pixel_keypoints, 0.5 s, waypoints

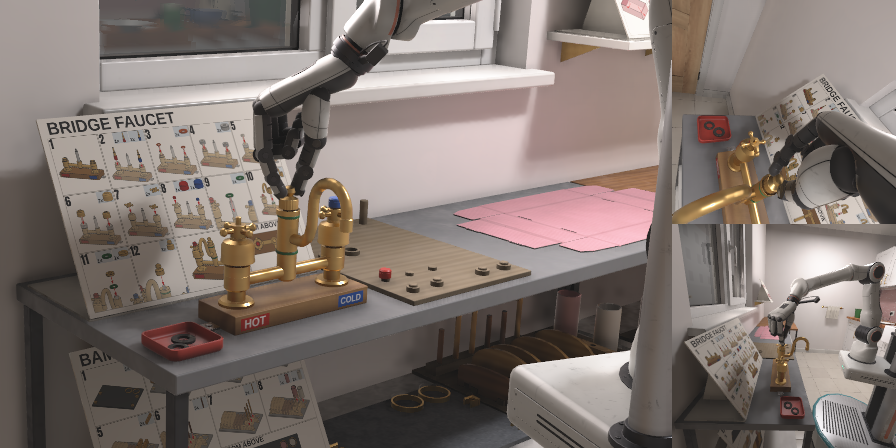R -68 -58 1615, -5 97 25, -100 -7 5, 0, tips 8 56 177, 36 77 178, 10 64 99, -14 59 88, -31 58 80. Base. Camera 559, 4 -96 -26

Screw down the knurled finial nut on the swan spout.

R455316500t515509497i493490496m500500500r500500499l500500500 B500500500
